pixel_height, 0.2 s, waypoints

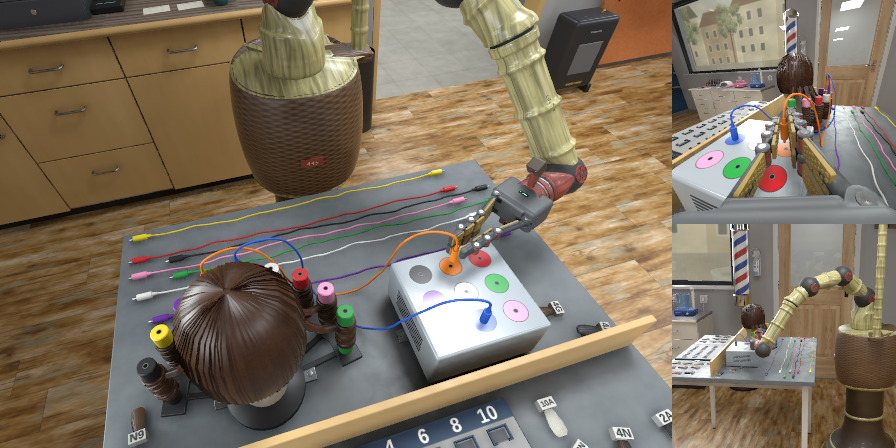R 202 522 427, -81 4 -59, -59 0 81, 12. Base. Camera 674, -2 74 68, 100 2 0

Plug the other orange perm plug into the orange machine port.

R460246145500500500488 B500500500
